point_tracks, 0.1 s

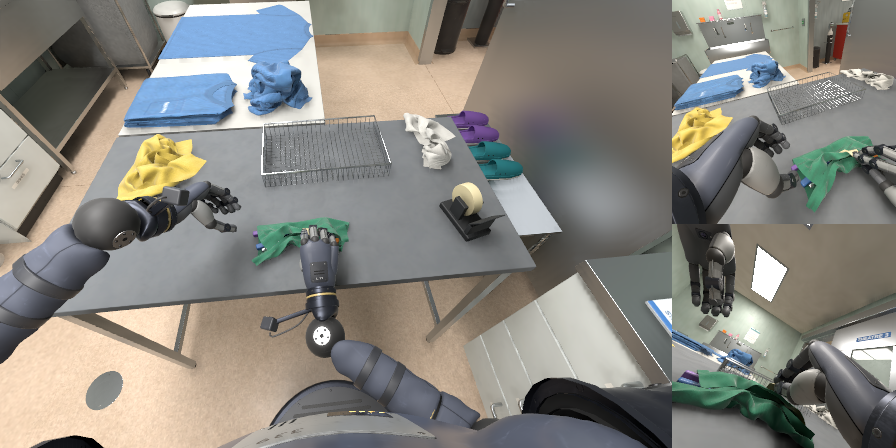R -64 24 640, -16 -48 86, 2 -87 -49, 0, tips 15 41 125, 21 51 126, 5 49 126, -13 47 122, -28 49 110. L -216 -15 590, 49 40 77, 10 85 -51, 35, tips 15 -22 124, 21 -72 125, 4 -72 125, -13 -72 122, -28 -74 109. Base. Head -6 54. Camera 1438, 0 -58 -81
0: (311.3, 266.3, 0.537)
1: (306.6, 237.4, 0.645)
2: (306.4, 229.8, 0.635)
3: (0.015, 0.041, 0.125)
4: (0.021, 0.051, 0.126)
5: (0.005, 0.049, 0.126)
6: (-0.013, 0.047, 0.122)
7: (-0.028, 0.049, 0.110)
10: (178.2, 186.6, 0.497)
11: (229.9, 227.0, 0.576)
12: (232.3, 204.7, 0.604)
13: (0.015, -0.022, 0.124)
14: (0.021, -0.072, 0.125)
15: (0.004, -0.072, 0.125)
16: (-0.013, -0.072, 0.122)
17: (-0.028, -0.074, 0.109)
base: (0.000, 0.000, 0.000)
head: (-0.102, 0.948)

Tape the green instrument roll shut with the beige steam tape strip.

0: (311.6, 262.6, 0.534)
1: (306.5, 235.5, 0.644)
2: (306.2, 227.8, 0.634)
3: (0.017, 0.064, 0.116)
4: (0.020, 0.038, 0.121)
5: (0.005, 0.042, 0.122)
10: (178.2, 186.6, 0.498)
11: (229.8, 227.1, 0.576)
12: (232.3, 204.8, 0.604)
14: (0.021, -0.071, 0.125)
15: (0.004, -0.071, 0.125)
16: (-0.012, -0.072, 0.122)
head: (-0.105, 0.947)
